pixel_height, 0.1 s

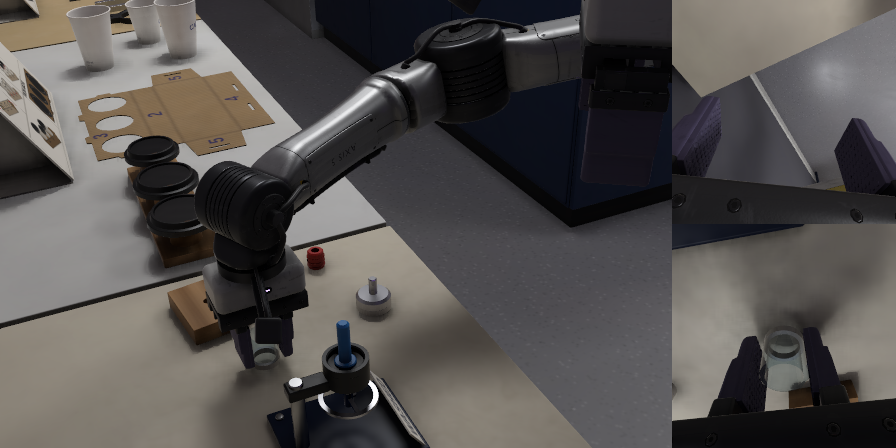R -113 560 688, 0 100 0, -92 0 -40, 32. L 165 228 483, -2 100 2, 23 -2 97, 94. Camera 591, -3 52 86, 100 6 0

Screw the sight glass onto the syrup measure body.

R264321066500497500493 L611125363
